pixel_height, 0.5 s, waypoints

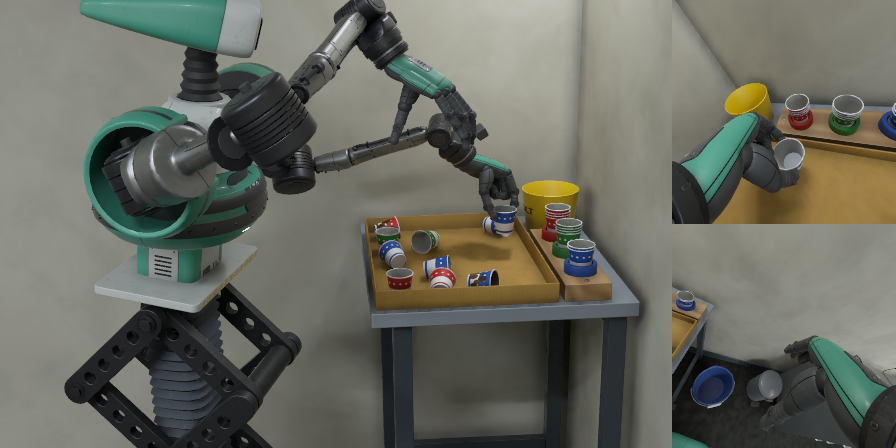R 133 361 1485, 0 100 0, 96 0 -28, 96, tips 15 -12 123, 21 106 124, 4 106 125, -13 107 122, -28 104 102. L 329 644 1977, 20 93 -30, -82 -1 -57, 26, tips 15 -18 124, 16 -74 125, 6 -43 67, -10 -41 59, -22 -40 54. Base. Camera 748, -1 32 95, 100 4 0

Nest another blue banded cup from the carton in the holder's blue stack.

R430137387 L542207142499500500485t501496499i500506499m500499500r500500500l500500500 B500500500
